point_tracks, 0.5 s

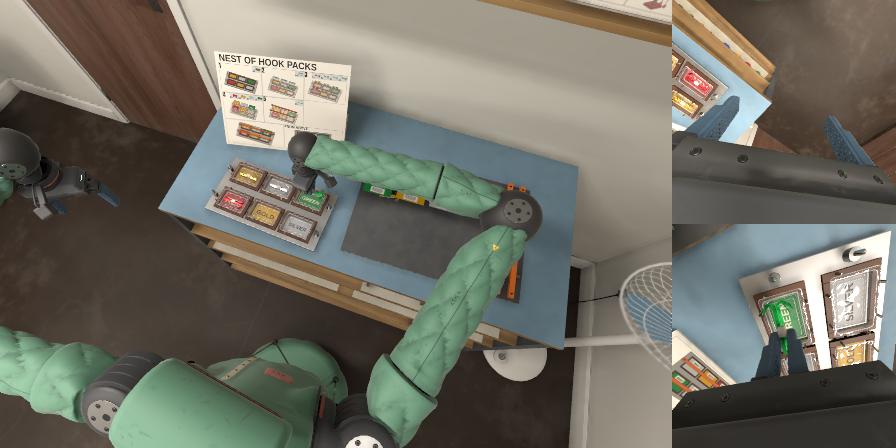R -80 -110 1028, -1 38 93, -42 84 -35, 10. L -583 -46 773, -2 37 93, -98 16 -8, 110. Base. Camera 1000, 2 -37 -93
0: (306.5, 167.3, 0.917)
1: (311.4, 184.0, 1.033)
2: (307.2, 191.6, 1.023)
10: (46.1, 177.8, 0.662)
11: (57.9, 207.6, 0.768)
12: (115.6, 199.3, 0.778)
base: (0.000, 0.000, 0.000)

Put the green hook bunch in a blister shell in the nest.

0: (302.1, 170.1, 0.931)
1: (307.1, 186.4, 1.047)
2: (303.4, 193.7, 1.037)
10: (46.3, 177.8, 0.661)
11: (58.1, 207.6, 0.767)
12: (115.9, 199.2, 0.777)
